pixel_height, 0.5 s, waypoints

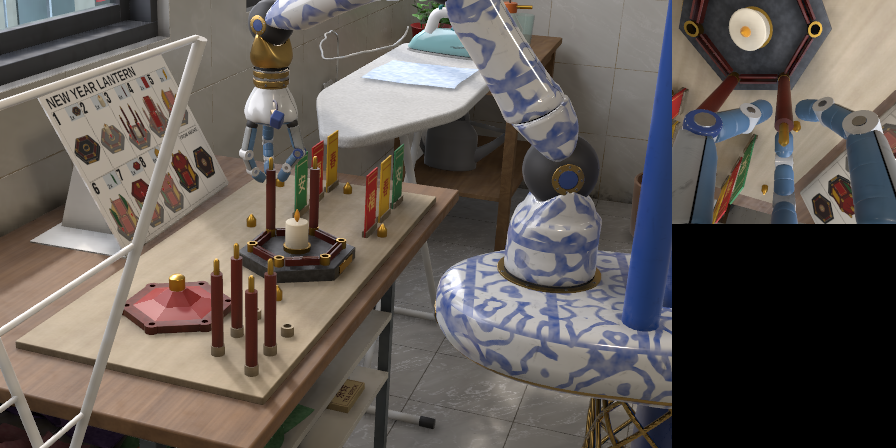R -95 522 1582, 0 100 0, -94 0 35, 25, tips 0 -20 146, 18 10 146, -18 10 146. Base. Camera 671, 1 36 93, 100 -3 0

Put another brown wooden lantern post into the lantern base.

R267138219500500500504t500498500i501501500m499501500 B500500500
